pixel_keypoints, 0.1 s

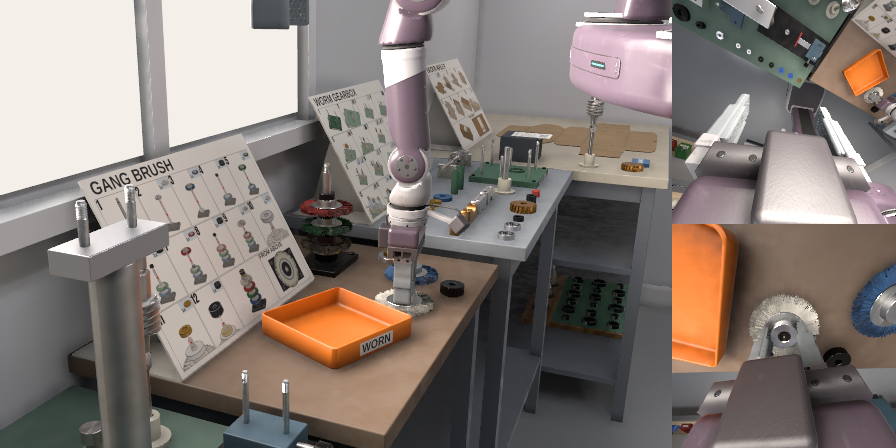R 116 114 1246, -2 96 29, 25 -28 93, 37. L -44 -173 601, -1 96 29, 11 -29 95, 94. Base. Camera 497, 1 -96 -29

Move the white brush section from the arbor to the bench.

R570501501566605515568599487 L444071500 B500500500
